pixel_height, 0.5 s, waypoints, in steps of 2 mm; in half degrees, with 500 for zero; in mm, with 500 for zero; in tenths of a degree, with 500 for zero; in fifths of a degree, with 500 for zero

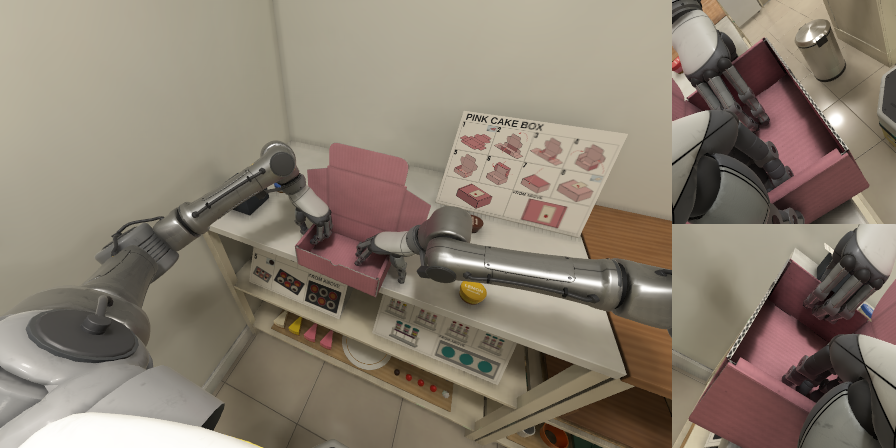R 115 559 417, -3 100 4, -83 -4 55, 103, tips 9 -6 133, 25 113 135, 6 113 135, -11 113 132. L -71 527 508, -12 99 6, -90 -13 42, 4, tips 17 -42 133, 25 -62 133, 6 -63 132, -11 -64 130. Base. Head 25 43. Camera 1434, 0 68 73, 100 0 0

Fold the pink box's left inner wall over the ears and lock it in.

R379273432496500497499t500501500i500500500m501497502r500500500 L310238450502500505496t498473487i498509497m500503499r500503500 B500500500 E499500
